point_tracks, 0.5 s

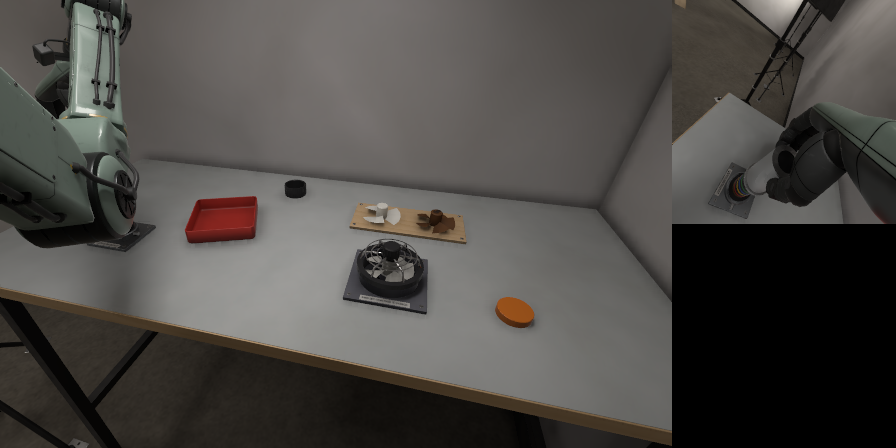R -493 -156 662, -1 83 55, -94 -19 27, 44, tips 19 21 149, 31 84 150, 8 85 150, -13 52 67. Base. Camera 1312, 1 -84 -54
0: (55.6, 77.5, 0.596)
1: (95.5, 145.2, 0.654)
2: (71.1, 141.2, 0.671)
3: (0.019, 0.021, 0.149)
4: (0.031, 0.084, 0.150)
5: (0.008, 0.085, 0.150)
6: (-0.013, 0.052, 0.067)
base: (0.000, 0.000, 0.000)

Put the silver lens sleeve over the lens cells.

0: (62.4, 93.7, 0.610)
1: (100.5, 156.8, 0.675)
2: (76.5, 156.2, 0.677)
3: (0.021, 0.042, 0.145)
4: (0.030, 0.074, 0.147)
5: (0.007, 0.075, 0.147)
